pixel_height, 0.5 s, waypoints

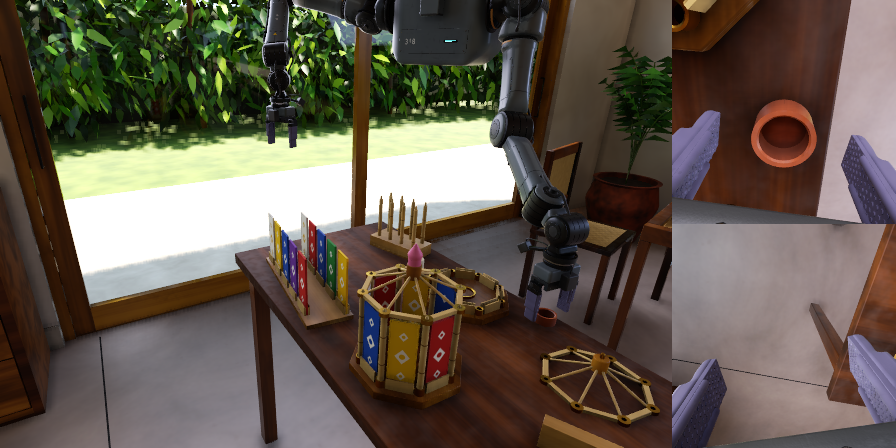R -189 296 1494, 0 100 0, 79 0 -61, 94. L 508 565 857, 0 100 0, 92 0 38, 94. Base. Camera 600, 0 38 93, 100 -1 0

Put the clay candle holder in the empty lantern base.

R281141303 L545313022499500500450 B500500500
